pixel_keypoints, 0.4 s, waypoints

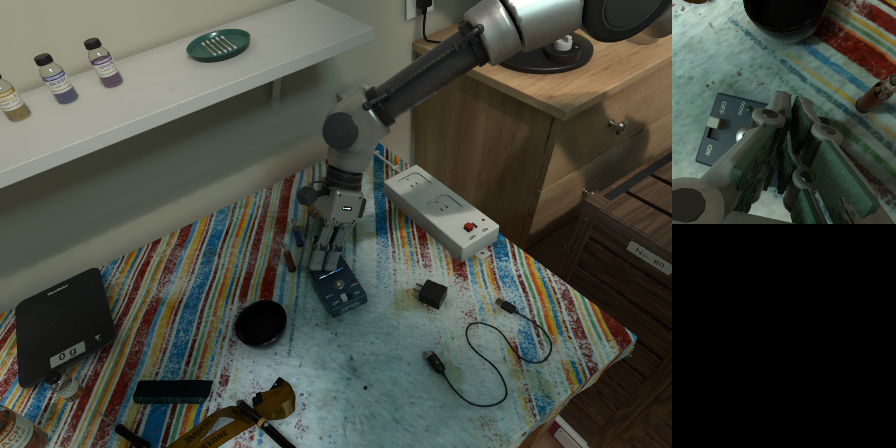R -25 66 781, -24 92 32, -37 -39 84, 3. Camera 663, -13 -69 -71

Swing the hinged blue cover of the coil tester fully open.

R497453516486550503483545498
